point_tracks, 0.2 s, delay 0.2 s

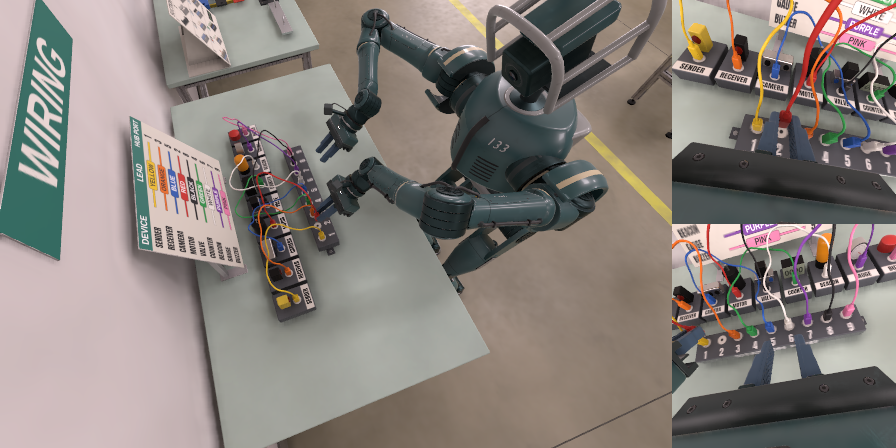R -43 -220 1017, -64 57 52, -35 -81 46, 30. L -47 -29 960, -70 54 47, -33 -83 45, 15. Base. Camera 1740, -5 -47 -88
0: (346.2, 125.3, 0.955)
1: (324.0, 158.8, 1.006)
2: (318.7, 147.4, 1.029)
10: (348.2, 189.7, 0.904)
11: (317.3, 208.6, 0.968)
12: (320.9, 218.2, 0.952)
base: (0.000, 0.000, 0.000)

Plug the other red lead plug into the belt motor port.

0: (345.9, 125.3, 0.955)
1: (323.6, 158.7, 1.006)
2: (318.4, 147.3, 1.029)
10: (347.2, 190.8, 0.906)
11: (317.1, 211.4, 0.967)
12: (319.2, 216.9, 0.958)
